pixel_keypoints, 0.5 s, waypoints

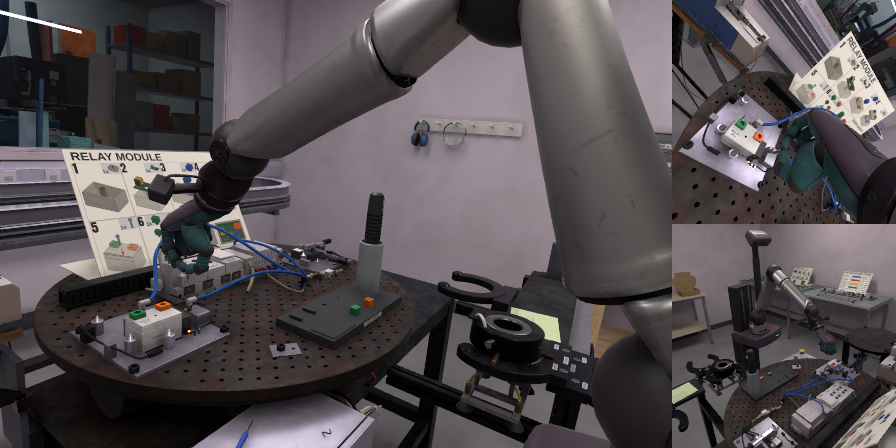R -233 78 636, -4 94 34, -83 -22 51, 0, tips 18 36 106, 20 53 108, 6 45 64, -10 42 58, -22 41 52. Base. Camera 1237, 9 -97 -21

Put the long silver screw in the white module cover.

R311497462325612464317605465t500504498i500497498m500500500r500500500l501499501 B500500500
